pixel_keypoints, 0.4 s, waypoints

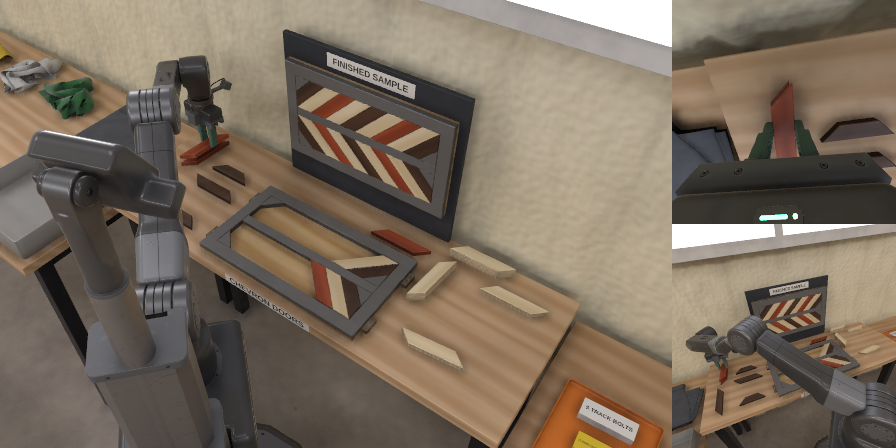R -368 -244 1780, 1 71 70, 76 45 -47, 30. Base. Camera 1124, -1 -71 -70

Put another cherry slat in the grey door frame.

R380323466382371467391381468 B500500500
